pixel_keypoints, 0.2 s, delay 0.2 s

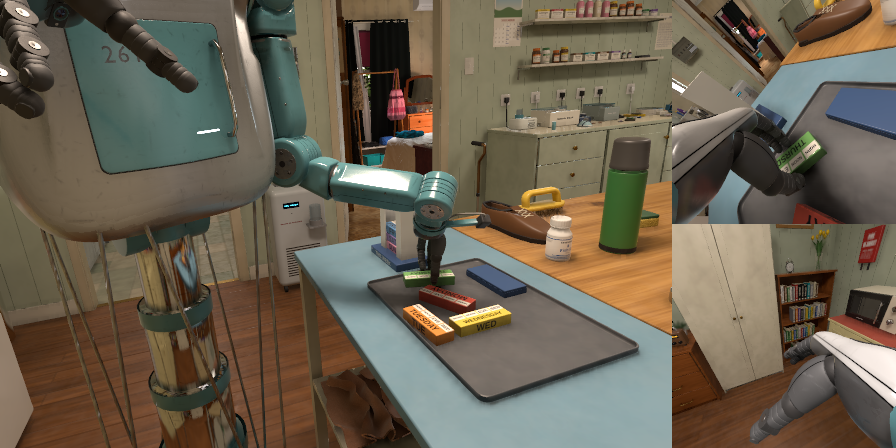R -141 -94 276, 69 72 -5, -38 31 -88, 96, tips 15 -12 123, 21 106 124, 4 106 125. L 202 100 907, 6 94 33, 0 33 -94, 45, tips 15 -17 124, 21 -76 125, 4 -77 125. Base. Camera 416, -7 -95 -30

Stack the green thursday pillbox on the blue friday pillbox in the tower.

R163116500 L594494503596580516591567490t501489499i500509499m500505500 B500500500
